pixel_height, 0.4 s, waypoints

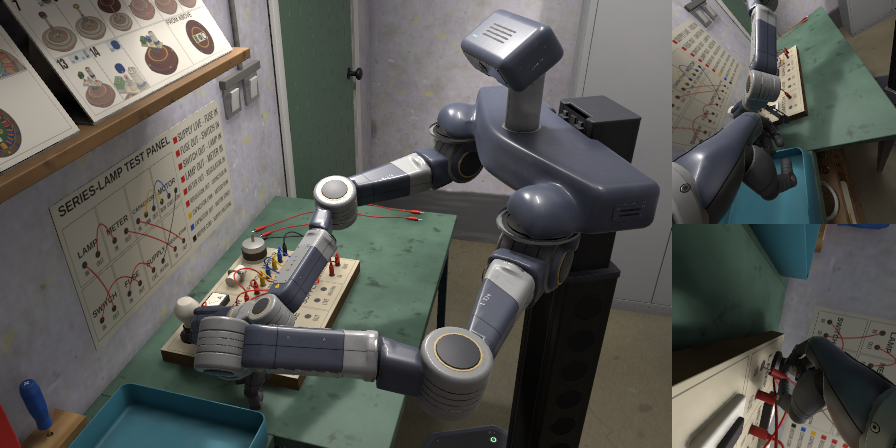R -312 809 978, -25 54 80, -95 0 -30, 0, tips 16 36 106, 19 56 108, 6 45 62, -10 43 56, -22 42 51. L -163 715 695, 0 100 0, 4 0 -100, 10, tips 18 -30 106, 18 -65 108, 6 -44 75, -10 -40 66, -21 -39 59. Base. Camera 874, -2 50 87, 100 5 0

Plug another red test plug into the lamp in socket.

R211332059500500499500t503515491i502485490m500500500r500500500l501500500 L258393159500500500501t500501500i500500500m500501501r500500500l500500500 B500500500
